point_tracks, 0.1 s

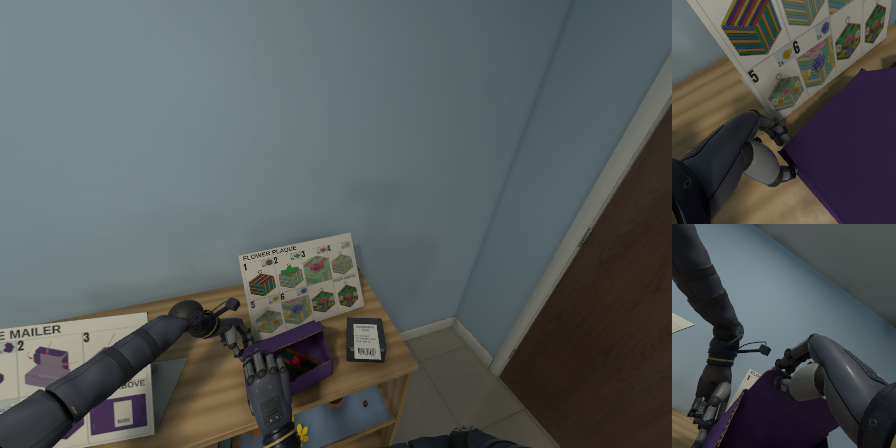R -180 300 499, -43 -24 87, -10 -95 -30, 0, tips 15 39 124, 27 52 125, 6 52 125, -10 41 64, -21 40 57. L -270 372 663, 40 90 16, 7 14 -99, 36, tips 15 -21 125, 24 -72 126, 6 -72 125, -10 -40 66, -22 -39 59. Base. Camera 725, 0 -88 -48
0: (262.5, 409.4, 0.394)
1: (255.2, 361.1, 0.502)
2: (253.3, 354.3, 0.496)
3: (0.015, 0.039, 0.124)
4: (0.027, 0.052, 0.125)
5: (0.006, 0.052, 0.125)
6: (-0.010, 0.041, 0.064)
7: (-0.021, 0.040, 0.057)
10: (224.4, 314.8, 0.644)
11: (240.5, 355.7, 0.635)
12: (246.8, 342.5, 0.691)
13: (0.015, -0.021, 0.125)
14: (0.024, -0.072, 0.126)
15: (0.006, -0.072, 0.125)
16: (-0.010, -0.040, 0.066)
17: (-0.022, -0.039, 0.059)
base: (0.000, 0.000, 0.000)

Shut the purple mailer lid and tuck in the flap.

0: (264.6, 418.0, 0.402)
1: (255.6, 363.5, 0.505)
2: (253.9, 357.5, 0.497)
3: (0.020, 0.072, 0.106)
4: (0.019, 0.034, 0.117)
5: (0.004, 0.035, 0.115)
6: (-0.010, 0.041, 0.061)
7: (-0.021, 0.040, 0.056)
10: (225.7, 319.1, 0.645)
11: (241.9, 359.5, 0.638)
12: (247.7, 346.8, 0.690)
13: (0.013, -0.025, 0.125)
15: (0.006, -0.072, 0.126)
16: (-0.010, -0.039, 0.066)
17: (-0.021, -0.039, 0.059)
